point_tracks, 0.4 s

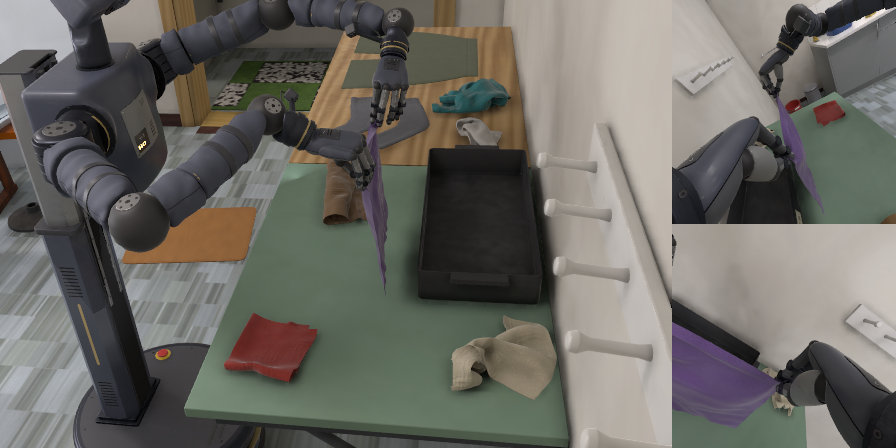R 51 -89 1382, 40 73 55, 91 -25 -34, 0, tips 13 44 124, 22 50 126, 2 48 124, -13 47 122, -28 49 109. L 91 -234 1595, -13 92 38, 8 -37 93, 0, tips 12 -47 123, 22 -51 126, 8 -56 128, -13 -47 122, -27 -49 110. Base. Camera 1019, -6 -83 -55
0: (336.2, 125.9, 1.316)
1: (356.6, 177.8, 1.386)
2: (366.2, 175.0, 1.379)
3: (0.013, 0.044, 0.124)
4: (0.022, 0.050, 0.126)
5: (0.002, 0.048, 0.124)
6: (-0.013, 0.047, 0.122)
7: (-0.028, 0.049, 0.109)
10: (384.6, 62.9, 1.549)
11: (376.1, 116.1, 1.604)
12: (375.9, 118.2, 1.585)
13: (0.012, -0.047, 0.123)
14: (0.022, -0.051, 0.126)
15: (0.008, -0.056, 0.128)
16: (-0.013, -0.047, 0.122)
17: (-0.027, -0.049, 0.110)
base: (0.000, 0.000, 0.000)

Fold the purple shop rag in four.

0: (335.8, 126.0, 1.317)
1: (356.3, 177.8, 1.386)
2: (366.0, 174.9, 1.379)
3: (0.020, 0.081, 0.102)
4: (0.018, 0.026, 0.113)
5: (0.005, 0.039, 0.120)
6: (-0.013, 0.048, 0.122)
7: (-0.028, 0.050, 0.109)
10: (384.7, 62.7, 1.550)
11: (376.2, 115.8, 1.605)
12: (376.0, 117.9, 1.586)
13: (0.020, -0.081, 0.102)
14: (0.019, -0.028, 0.114)
15: (0.005, -0.040, 0.120)
